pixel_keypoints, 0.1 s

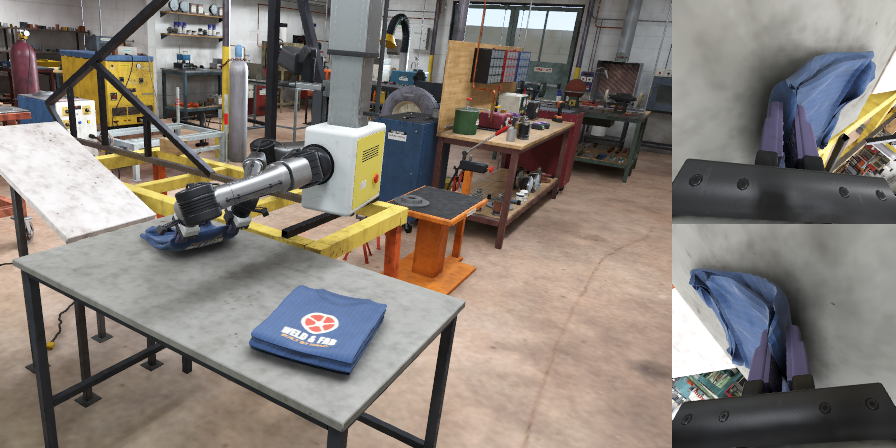R -381 15 1958, -44 60 67, 49 78 -38, 9. L -530 46 1832, -44 60 67, -49 -78 39, 7. Base. Camera 762, 7 -94 -32

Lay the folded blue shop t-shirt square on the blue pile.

R404462500393491499395496501 L352474500342504498344510500 B500500500
